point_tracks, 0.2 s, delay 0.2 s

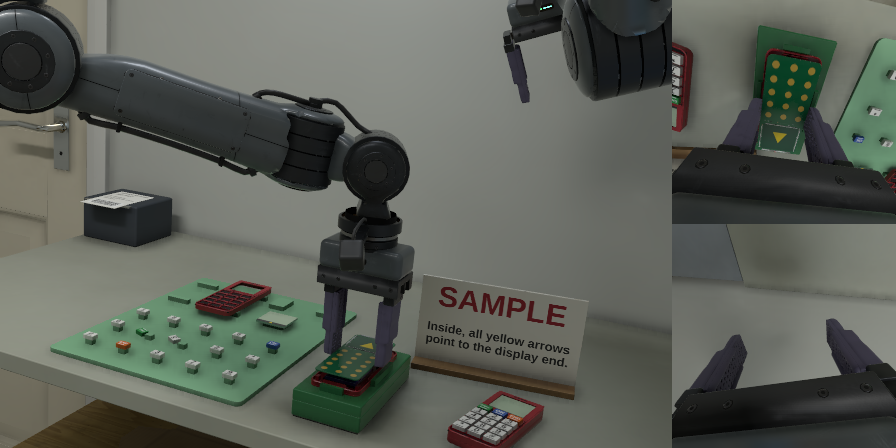R 304 -190 1048, 32 87 37, -92 19 34, 94. L 25 139 888, -8 97 24, -91 -17 38, 51. Base. Camera 406, 8 -97 -24
0: (542.9, -7.2, 1.004)
1: (607.0, 69.9, 1.029)
2: (520.0, 91.6, 1.067)
10: (367.0, 243.8, 0.859)
11: (328.7, 338.5, 0.901)
12: (386.5, 353.1, 0.874)
base: (0.000, 0.000, 0.000)

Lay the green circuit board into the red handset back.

0: (543.0, -7.2, 1.004)
1: (607.1, 70.0, 1.029)
2: (520.0, 91.6, 1.067)
10: (366.4, 246.0, 0.860)
11: (331.1, 341.5, 0.901)
12: (383.3, 354.5, 0.877)
